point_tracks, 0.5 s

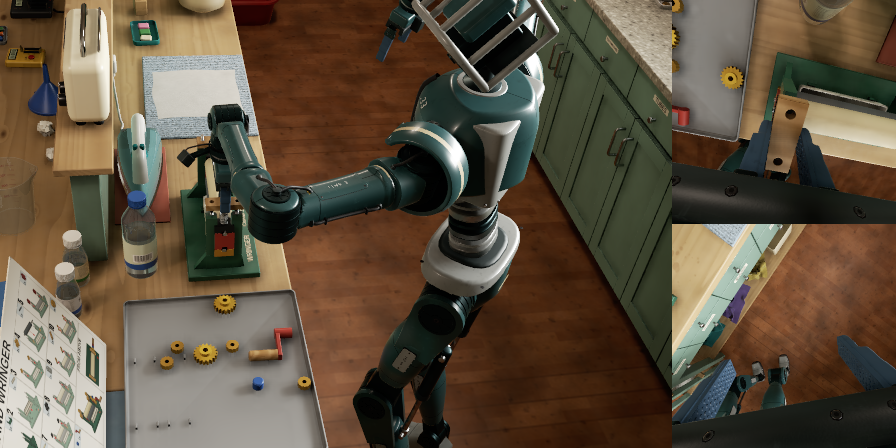R 139 -437 2203, -32 63 71, 50 -52 69, 110. L -236 -47 1895, -10 75 65, -19 -66 73, 27. Base. Camera 2286, 9 -75 -65
0: (409.9, 5.8, 2.118)
1: (379.2, 55.5, 2.158)
2: (403.2, 35.0, 2.248)
10: (224.6, 155.2, 1.817)
11: (222.2, 193.6, 1.912)
12: (224.3, 207.8, 1.878)
base: (0.000, 0.000, 0.000)

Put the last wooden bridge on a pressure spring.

0: (409.8, 5.8, 2.118)
1: (379.1, 55.5, 2.158)
2: (403.1, 35.0, 2.248)
10: (224.5, 160.1, 1.825)
11: (222.3, 199.3, 1.917)
12: (224.0, 211.1, 1.889)
